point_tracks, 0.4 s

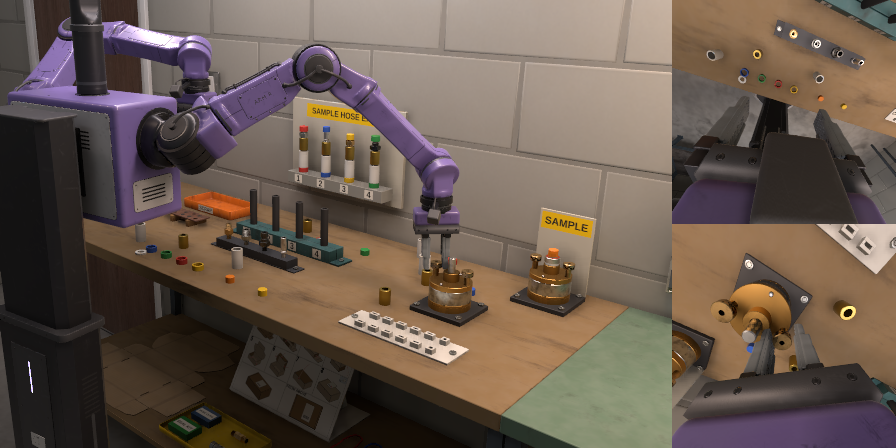R 219 85 1564, 2 95 30, -100 2 1, 30. L -344 -208 1774, -2 95 30, 85 17 -50, 94. Base. Camera 646, 2 -95 -30
0: (435.3, 209.2, 1.528)
1: (445.5, 261.2, 1.564)
2: (422.9, 261.6, 1.564)
10: (195.5, 91.5, 1.738)
11: (214.8, 142.6, 1.745)
12: (180.5, 137.4, 1.802)
base: (0.000, 0.000, 0.000)

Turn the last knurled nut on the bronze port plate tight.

0: (439.3, 207.9, 1.530)
1: (439.3, 256.7, 1.588)
2: (432.2, 263.8, 1.544)
10: (197.4, 91.9, 1.740)
11: (216.5, 143.0, 1.748)
12: (182.2, 137.7, 1.804)
base: (0.000, 0.000, 0.002)
